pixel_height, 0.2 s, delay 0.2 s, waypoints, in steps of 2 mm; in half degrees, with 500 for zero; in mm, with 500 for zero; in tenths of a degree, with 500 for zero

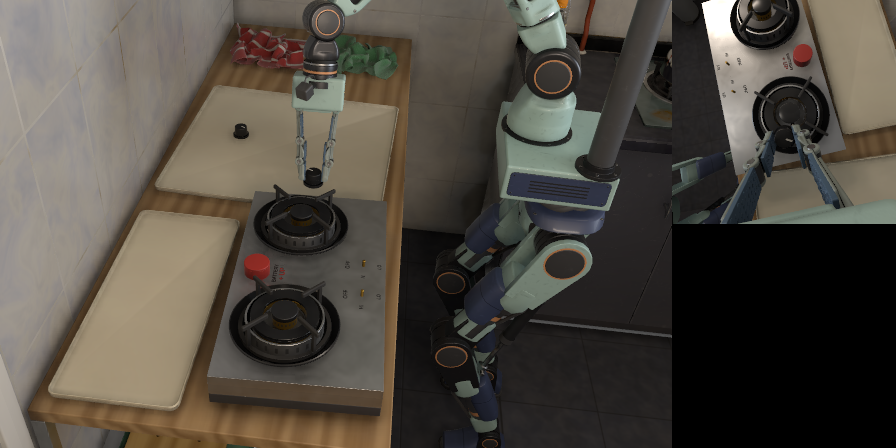R -3 789 1153, -2 96 -28, -100 -1 6, 30. Base. Camera 1785, 3 62 78, 100 -5 0

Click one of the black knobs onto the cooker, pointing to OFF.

R347200496499455499491 B500500500
